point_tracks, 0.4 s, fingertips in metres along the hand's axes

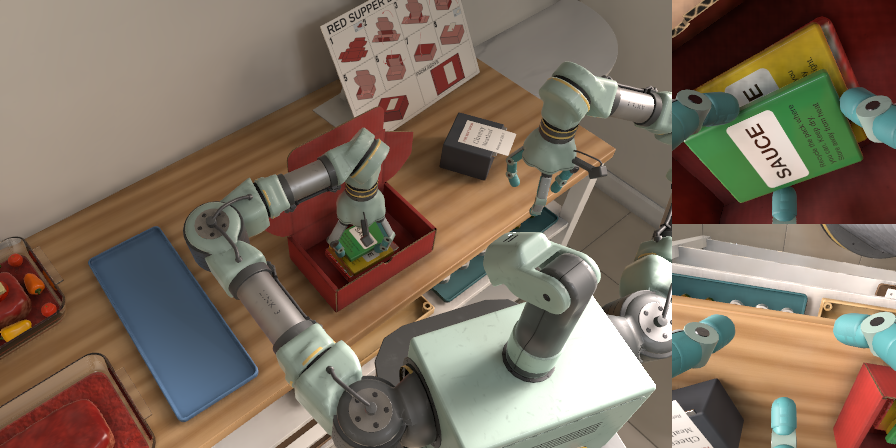R 374 -60 1178, 1 63 78, -95 24 -18, 68, tips 0 -42 147, 37 21 147, -37 21 147. L 47 32 1255, 1 63 78, -81 46 -36, 77, tips 0 46 146, 34 -19 146, -47 -27 147. Base. Camera 1058, -1 -63 -78
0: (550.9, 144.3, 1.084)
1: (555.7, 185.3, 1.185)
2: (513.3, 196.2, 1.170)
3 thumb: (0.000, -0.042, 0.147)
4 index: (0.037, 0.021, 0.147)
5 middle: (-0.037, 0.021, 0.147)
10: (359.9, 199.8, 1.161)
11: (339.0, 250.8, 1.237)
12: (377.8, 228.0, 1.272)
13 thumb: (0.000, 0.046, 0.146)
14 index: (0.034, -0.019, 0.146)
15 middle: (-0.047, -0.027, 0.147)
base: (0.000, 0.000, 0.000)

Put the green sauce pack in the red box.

0: (550.9, 144.3, 1.084)
1: (555.9, 185.2, 1.185)
2: (513.3, 196.2, 1.170)
4 index: (0.037, 0.022, 0.147)
10: (359.1, 201.5, 1.165)
11: (341.4, 250.3, 1.244)
12: (374.2, 231.1, 1.273)
13 thumb: (0.000, 0.039, 0.145)
14 index: (0.024, -0.016, 0.144)
15 middle: (-0.037, -0.021, 0.146)
